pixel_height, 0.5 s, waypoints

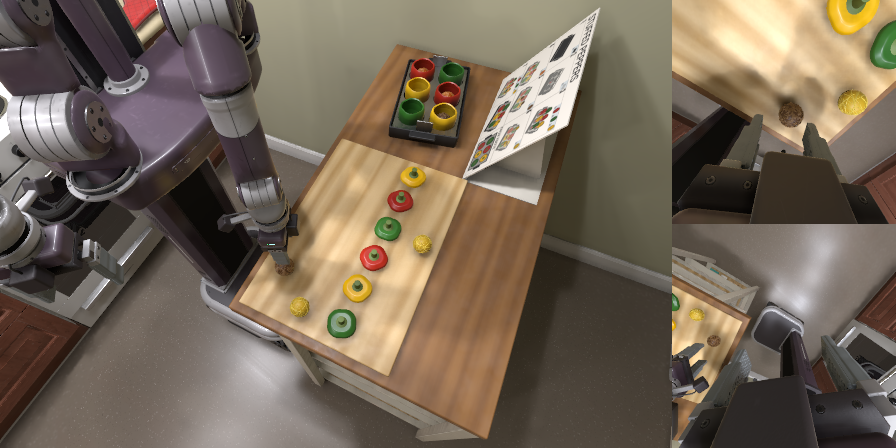R -419 530 216, 0 100 -1, -97 0 -26, 94. L -156 741 376, 0 100 1, -3 1 -100, 54. Base. Camera 846, -5 86 50, 100 6 0

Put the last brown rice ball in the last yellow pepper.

R082281316 L278254088499500501500 B500500500
